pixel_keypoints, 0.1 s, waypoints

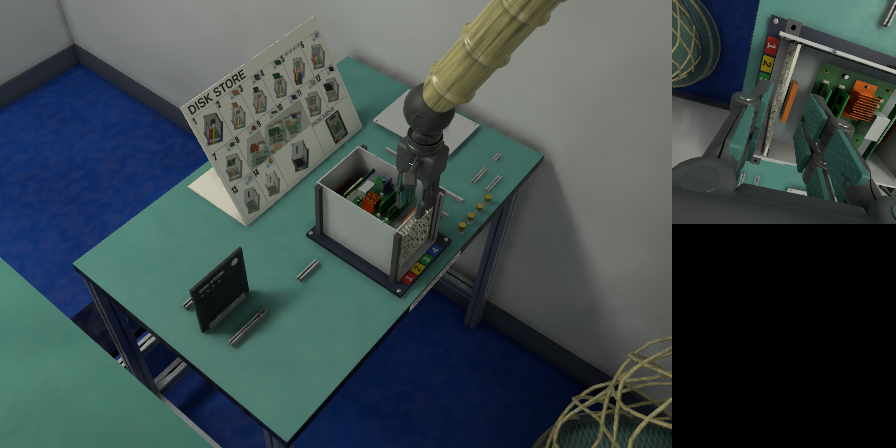R 154 -47 1330, -1 64 77, -77 -49 40, 33. Base. Camera 1187, 0 -64 -77

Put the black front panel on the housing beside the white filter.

R558396477563472479544455478 B500500500
